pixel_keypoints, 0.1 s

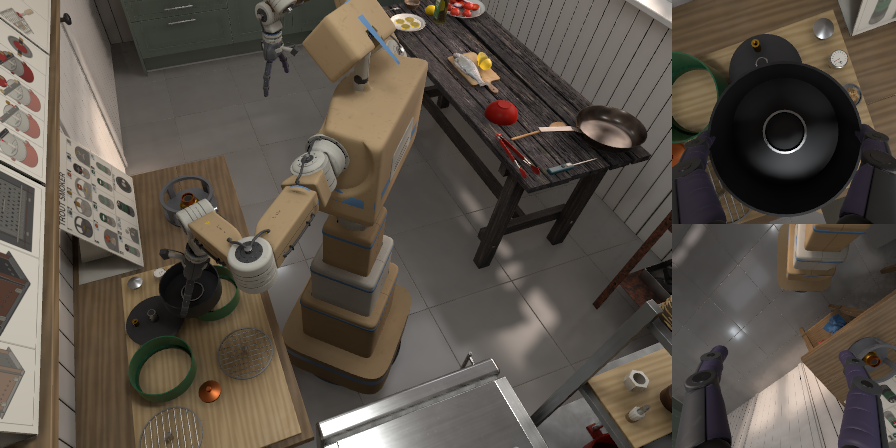R -198 -479 1582, -1 64 77, -39 71 -59, 126, tips 0 -74 146, 0 74 147. L -404 168 1299, -35 62 70, -5 -77 64, 126, tips 0 87 138, 0 -85 139. Base. Camera 2148, 2 -64 -77

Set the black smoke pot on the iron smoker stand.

R437235500450268500430303500 L354531522356535522342600524t500468511i500552511 B500500500
